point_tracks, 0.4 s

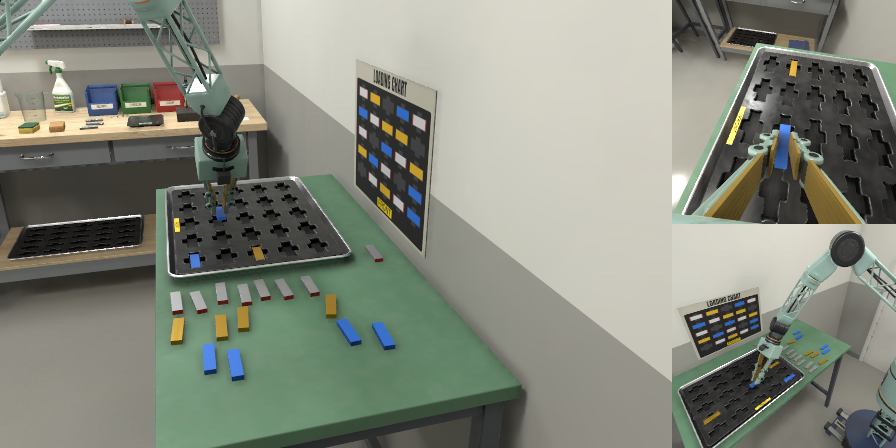R -321 -52 1575, -18 55 81, 95 -11 29, 21. Base. Camera 651, 0 -92 -39
0: (219.2, 177.0, 1.478)
1: (210.9, 204.8, 1.570)
2: (225.7, 203.3, 1.581)
base: (0.000, 0.000, 0.000)

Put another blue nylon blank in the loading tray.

0: (214.3, 166.0, 1.571)
1: (209.3, 192.0, 1.667)
2: (219.8, 191.0, 1.675)
